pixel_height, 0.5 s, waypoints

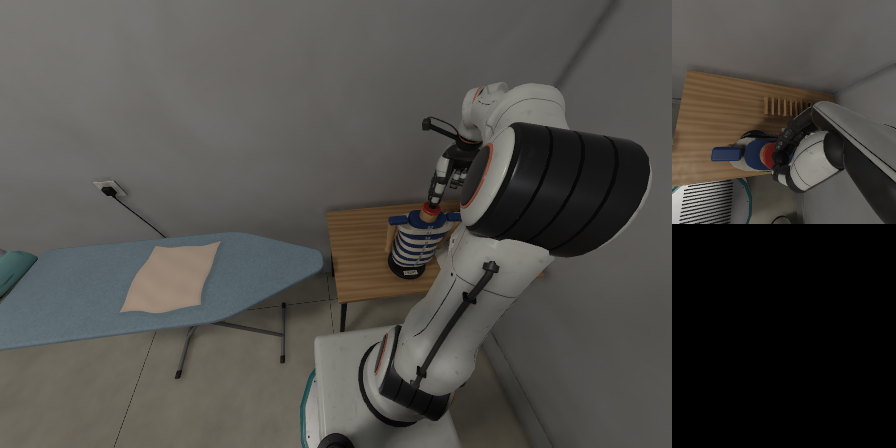R 326 506 541, -17 90 -40, 40 43 81, 23, tips 21 43 176, 34 86 177, 9 90 178, -14 61 80, -31 59 72. Base. Camera 921, 0 76 64, 100 0 0

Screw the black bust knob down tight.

R436197414499612500486t501508498i500498500m500494498r500500500l501500500 B500500500
